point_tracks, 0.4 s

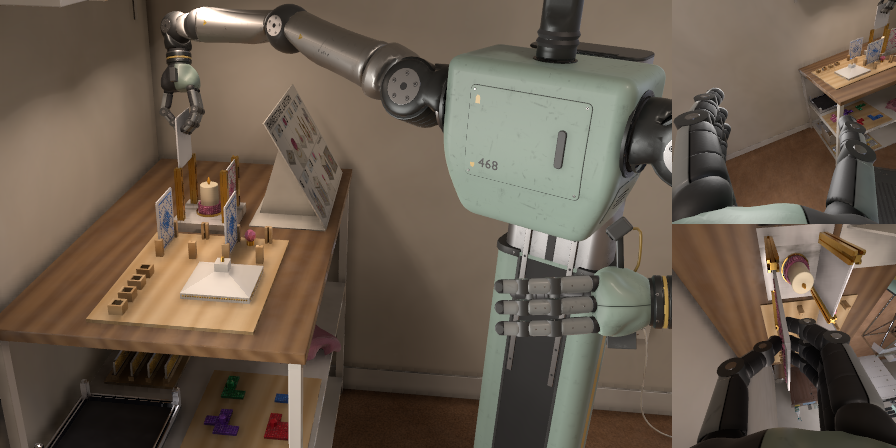R -364 -231 1690, 5 100 4, 99 -5 -10, 0, tips 0 -10 145, 23 7 146, 0 7 147, -23 7 146. L 215 90 846, -94 2 34, 34 -2 94, 126, tips 0 76 145, 23 -74 147, 0 -74 147, -23 -74 147. Base. Camera 1536, 2 -92 -40
0: (179.0, 75.2, 1.684)
1: (178.0, 126.2, 1.690)
2: (186.2, 125.7, 1.689)
3: (0.000, -0.010, 0.145)
4: (0.023, 0.007, 0.146)
5: (0.000, 0.007, 0.147)
6: (-0.023, 0.007, 0.146)
10: (623.9, 300.3, 0.806)
11: (521.1, 291.2, 0.915)
12: (508.8, 306.5, 0.778)
13: (0.000, 0.076, 0.145)
14: (0.023, -0.074, 0.147)
15: (0.000, -0.074, 0.147)
16: (-0.023, -0.074, 0.147)
base: (0.000, 0.000, 0.000)

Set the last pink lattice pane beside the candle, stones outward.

0: (179.3, 82.3, 1.690)
1: (178.2, 133.0, 1.697)
2: (186.5, 132.5, 1.695)
3: (0.000, 0.003, 0.138)
4: (0.023, 0.002, 0.144)
5: (0.000, 0.000, 0.144)
6: (-0.023, 0.001, 0.143)
10: (624.3, 300.5, 0.806)
11: (521.4, 291.3, 0.915)
12: (509.3, 306.5, 0.777)
